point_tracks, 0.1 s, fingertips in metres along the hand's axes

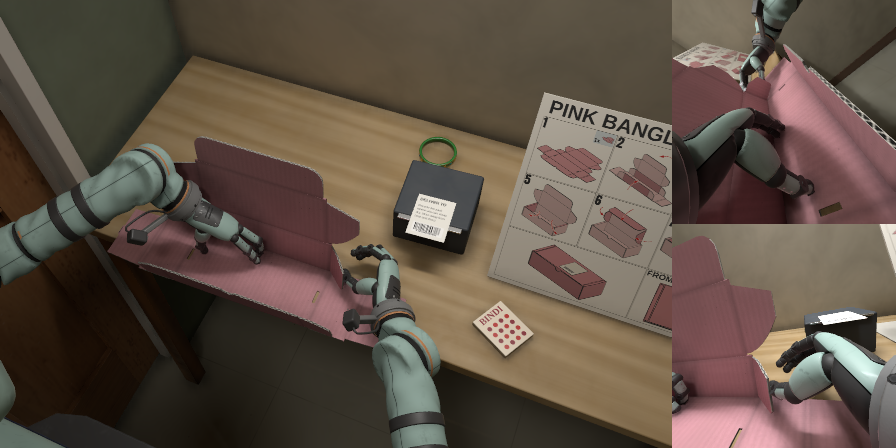R 24 64 1074, -65 -19 73, 54 -80 27, 22, tips 13 24 103, 18 58 105, 3 60 105. L -173 47 1120, 7 55 83, -98 -12 17, 76, tips 13 4 104, 18 -86 105, 3 -84 106. Base. Camera 1743, -5 -55 -83
0: (407.0, 283.8, 0.986)
1: (343.4, 275.2, 1.068)
2: (357.8, 253.2, 1.080)
3 thumb: (0.013, 0.024, 0.103)
4 index: (0.018, 0.058, 0.105)
5 middle: (0.003, 0.060, 0.105)
10: (211.9, 210.2, 1.019)
11: (200.2, 248.0, 1.128)
12: (256.9, 255.6, 1.112)
13 thumb: (0.013, 0.004, 0.104)
14 index: (0.018, -0.086, 0.105)
15 middle: (0.003, -0.084, 0.106)
base: (0.000, 0.000, 0.000)

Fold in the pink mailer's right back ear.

0: (391.6, 281.2, 0.997)
1: (323.4, 283.3, 1.069)
2: (340.6, 251.5, 1.088)
3 thumb: (0.014, 0.009, 0.105)
4 index: (0.018, 0.062, 0.105)
5 middle: (0.003, 0.062, 0.105)
10: (214.1, 214.1, 1.028)
11: (201.1, 251.2, 1.135)
12: (256.2, 259.5, 1.121)
13 thumb: (0.013, 0.003, 0.104)
15 middle: (0.005, -0.082, 0.107)
